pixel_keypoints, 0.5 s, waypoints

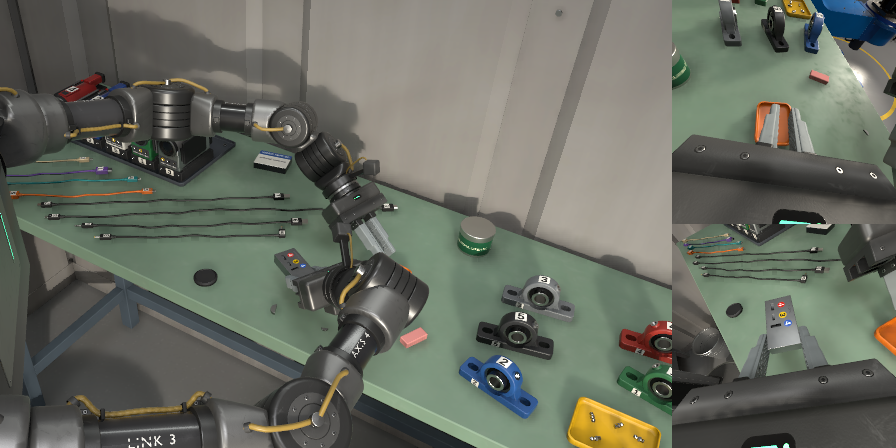R -53 90 1163, -49 -4 87, 84 -28 46, 40. L 86 50 1245, 55 83 -11, -71 40 -58, 14. Camera 1728, 7 -78 -62

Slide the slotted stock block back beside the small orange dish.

R503591499463580507473575491 L421428459427530444469509460
